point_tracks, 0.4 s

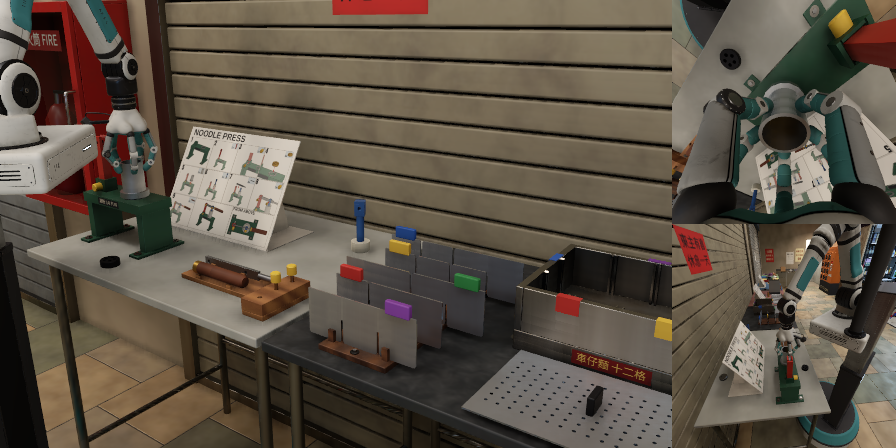R -529 -150 1750, 2 95 32, 73 -23 65, 52, tips 0 -34 146, 33 -10 146, 21 28 146, -19 28 146, -32 -10 146. Base. Camera 615, -2 -95 -31
0: (125.1, 118.9, 1.712)
1: (117.6, 167.7, 1.727)
2: (143.3, 162.7, 1.773)
3: (0.000, -0.034, 0.146)
4: (0.033, -0.010, 0.146)
5: (0.021, 0.028, 0.146)
6: (-0.019, 0.028, 0.146)
7: (-0.032, -0.010, 0.146)
base: (0.000, 0.000, 0.000)

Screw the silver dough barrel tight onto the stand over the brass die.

0: (125.4, 118.7, 1.712)
1: (120.0, 164.9, 1.752)
2: (141.5, 165.0, 1.748)
3: (0.000, -0.024, 0.142)
4: (0.020, -0.003, 0.141)
5: (0.013, 0.015, 0.141)
6: (-0.012, 0.017, 0.141)
7: (-0.019, -0.005, 0.141)
